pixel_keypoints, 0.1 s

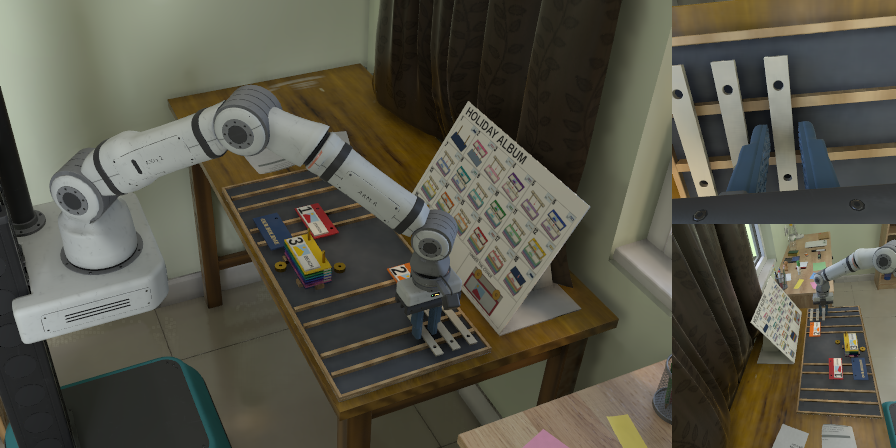R 167 198 1536, -1 80 60, -92 23 -32, 22. Camera 1112, 1 -80 -60

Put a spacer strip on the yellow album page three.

R592583500592652498582656502
